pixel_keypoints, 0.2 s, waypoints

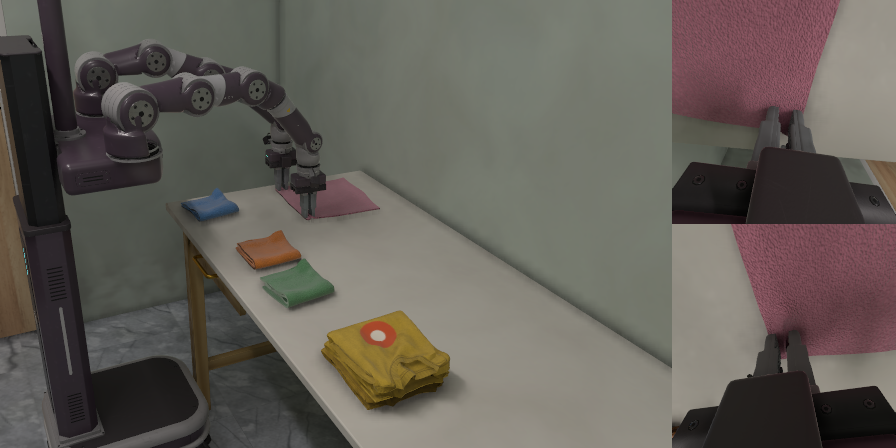R -83 -35 2098, -2 90 43, 91 -16 39, 12. L -176 -124 2284, -3 91 42, -91 15 -39, 13. Base. Camera 1648, 3 -91 -42

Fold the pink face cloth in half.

R473426501468483502475482500 L445391501442443502449443500 B500500500
